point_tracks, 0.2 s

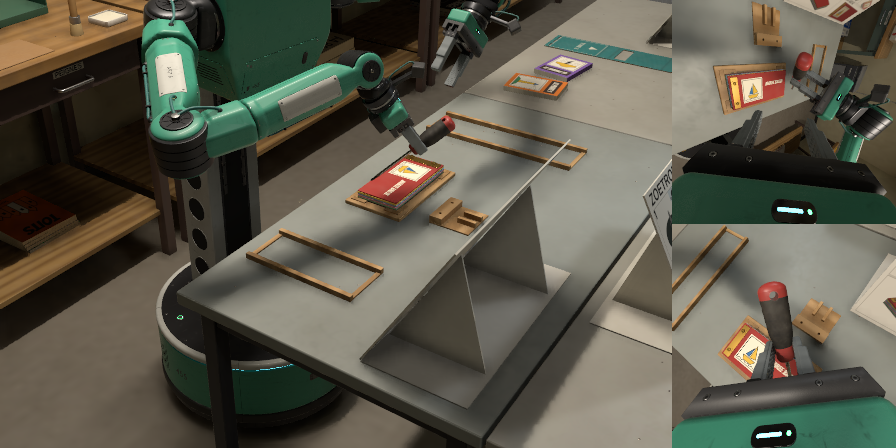R 165 -161 1681, 58 62 53, 17 54 -83, 26. L 227 -315 1742, -47 88 -6, -49 -32 -81, 62. Base. Camera 897, 0 -85 -53
0: (384.4, 101.4, 1.618)
1: (414.2, 137.8, 1.700)
2: (420.0, 148.3, 1.662)
10: (470.1, 22.5, 1.750)
11: (435.8, 62.7, 1.709)
12: (451.1, 81.2, 1.775)
base: (0.000, 0.000, 0.000)

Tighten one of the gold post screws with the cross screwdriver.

0: (386.8, 96.7, 1.624)
1: (415.9, 129.1, 1.710)
2: (421.0, 133.2, 1.695)
10: (470.2, 22.4, 1.750)
11: (435.8, 62.6, 1.709)
12: (451.2, 81.1, 1.775)
